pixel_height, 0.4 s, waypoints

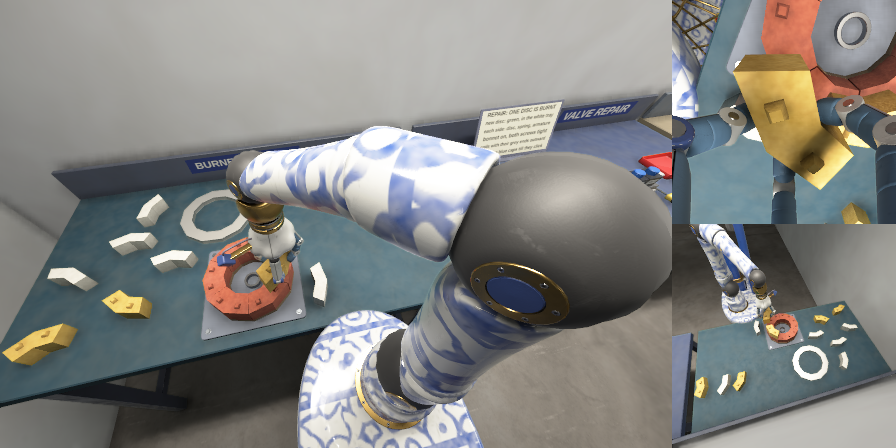R -124 492 280, -3 100 1, -19 -2 98, 41, tips 0 -27 145, 28 16 147, -22 13 146. Base. Camera 653, 0 78 62, 100 0 0

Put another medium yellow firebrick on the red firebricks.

R280266144501497500485t501509497i476489489m519497492 B500500500
